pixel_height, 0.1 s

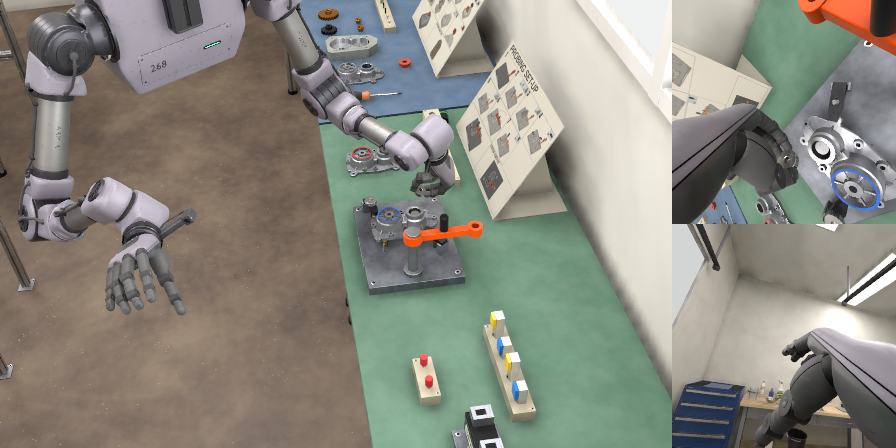R -326 868 822, 41 44 -80, -21 -80 -55, 96, tips 15 -12 123, 26 105 124, 5 106 125, -16 106 122, -40 102 103. L 123 1200 1471, -54 77 34, -84 -50 -20, 22, tips 15 -28 124, 22 -65 125, 5 -63 125, -12 -43 56, -28 -40 51. Base. Camera 1333, -5 66 75, 100 7 0

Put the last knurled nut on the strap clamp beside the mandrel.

R162302465500500500500t500500500 L423195130501473480485t501482495i499510497m500508496r500500500l500501501 B500500500
